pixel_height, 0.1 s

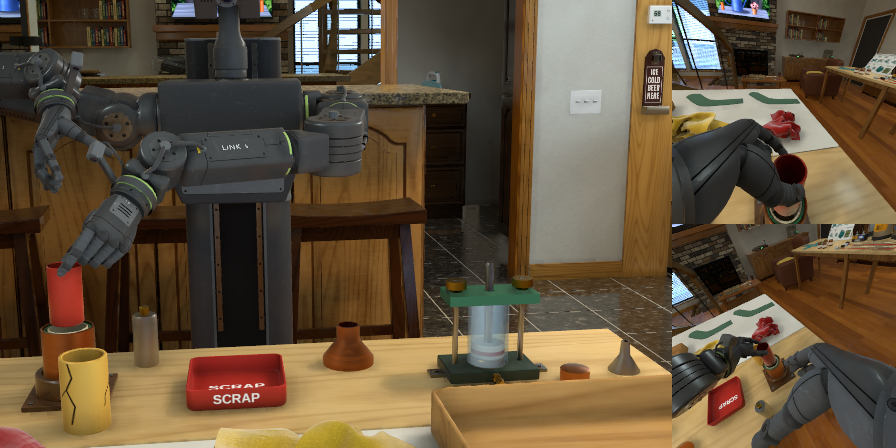R -385 157 1304, 73 62 -29, -57 31 -76, 81, tips 13 -10 103, 18 89 104, 3 90 105, -11 90 102, -24 88 86. L -357 265 1107, -67 73 -15, -23 -1 97, 25, tips 13 -12 104, 13 -63 105, 5 -38 53, -9 -35 47, -18 -35 43. Base. Camera 447, 0 19 98, 100 1 0

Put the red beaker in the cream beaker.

R081164290 L066271172501500499485t501483497i501517496m500500500r500499499l500500500 B500500500
